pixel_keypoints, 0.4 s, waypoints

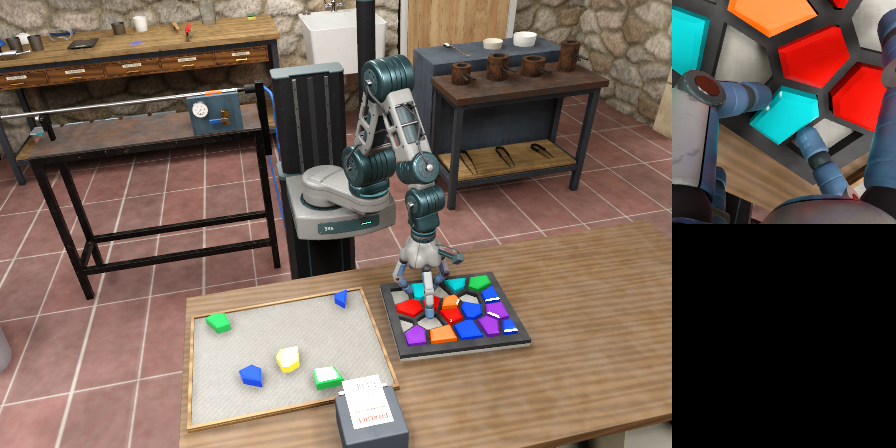R 218 163 1346, 5 83 55, -99 9 -5, 37, tips 0 -27 157, 98 0 155, 0 29 157, -99 0 156. Base. Camera 1729, -5 -83 -55

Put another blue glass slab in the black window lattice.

R585536499595590500571594499t500496500i516500491m500502500r483500489 B500500500
